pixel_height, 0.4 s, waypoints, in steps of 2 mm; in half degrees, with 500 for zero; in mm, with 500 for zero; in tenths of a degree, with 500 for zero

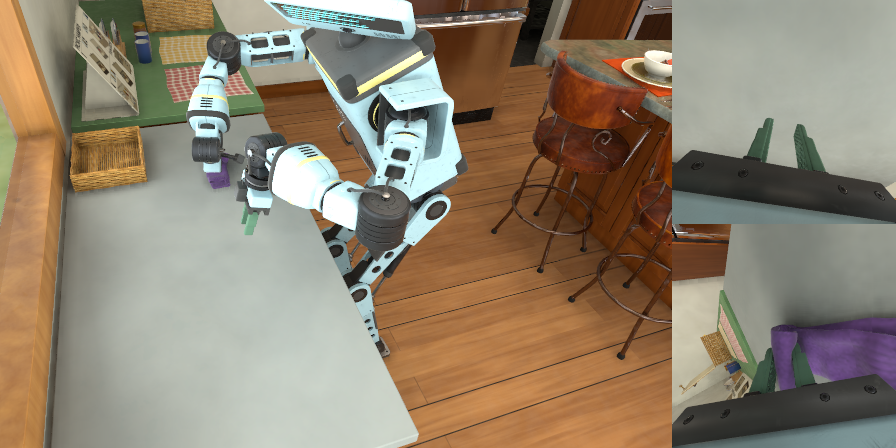R -326 908 1354, -6 61 79, 5 79 -61, 21. L -166 801 910, -24 97 -8, 30 0 -95, 30. Base. Camera 1741, 4 65 76, 100 -5 0

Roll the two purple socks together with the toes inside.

R216155417484500499508 B500500500
